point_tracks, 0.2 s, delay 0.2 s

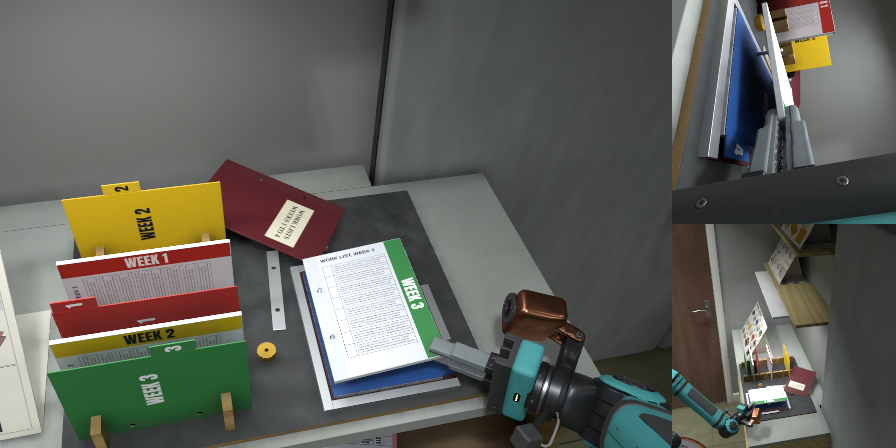R 133 162 843, -89 -28 36, -7 -69 -72, 5. Base. Camera 1572, 5 -70 -71
0: (532.5, 384.5, 0.800)
1: (438.6, 355.0, 0.852)
2: (439.4, 344.0, 0.834)
base: (0.000, 0.000, 0.000)

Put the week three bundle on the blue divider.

0: (531.1, 386.9, 0.804)
1: (437.7, 356.0, 0.854)
2: (438.4, 347.4, 0.839)
